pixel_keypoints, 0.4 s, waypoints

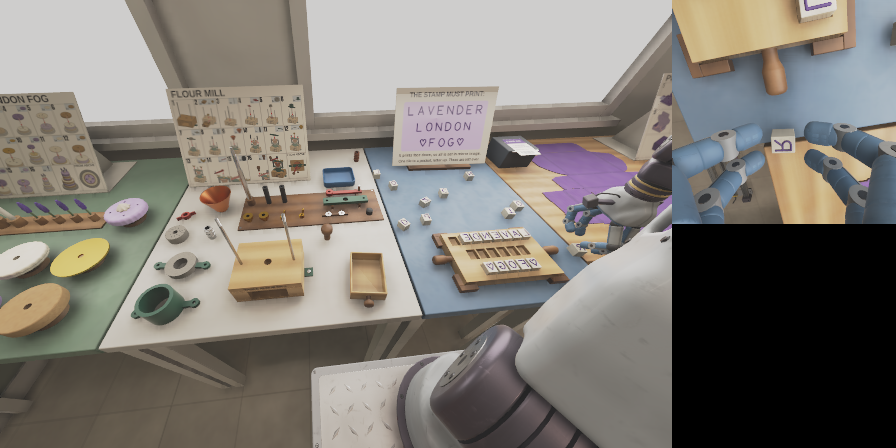R 616 39 560, 0 68 73, 5 -73 68, 33, tips 18 -25 130, 18 24 131, -18 28 147, -18 -27 147. Base. Camera 489, 0 -68 -73

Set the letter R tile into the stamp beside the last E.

R779482535744545525728518532t500500500i500500500m500500500r500500501 B500500500
